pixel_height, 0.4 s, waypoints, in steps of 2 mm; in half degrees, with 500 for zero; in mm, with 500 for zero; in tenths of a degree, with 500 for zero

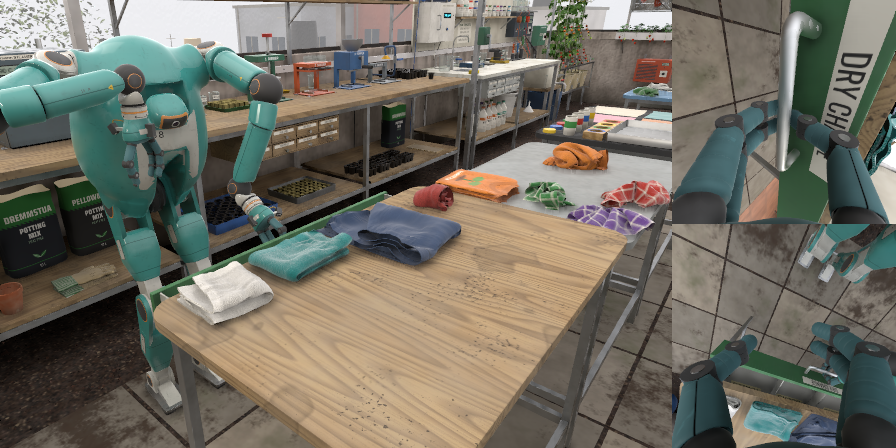R -489 362 1172, 0 100 0, 25 0 97, 60, tips 0 -39 145, 12 38 146, -12 38 146. L -158 613 1252, 59 62 -51, 47 -78 -40, 1, tips 0 11 144, 12 -7 146, -12 -7 146. Base. Camera 1317, 0 39 92, 100 1 0

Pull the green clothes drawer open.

R144174478500500500501t500500500i500501500m500501500 L245232352505500506499t500479488i500516491m500517491 B500500500
